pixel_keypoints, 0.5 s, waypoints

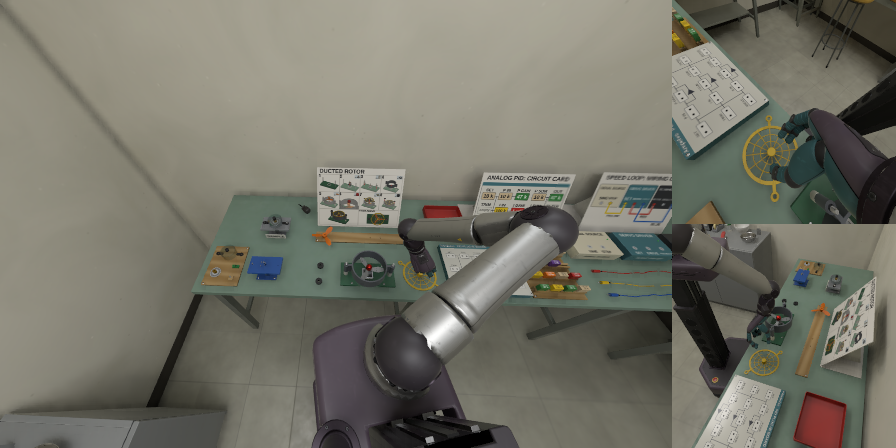R 358 156 907, 26 23 94, 40 86 -32, 41, tips 15 19 124, 24 75 125, 6 75 125, -10 41 65, -21 39 59. Base. Head -10 52. Camera 941, 0 -62 -79

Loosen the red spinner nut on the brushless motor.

R562534483564542475554557482t500499500m500500500r500499501l500500500 B500500500 E501499
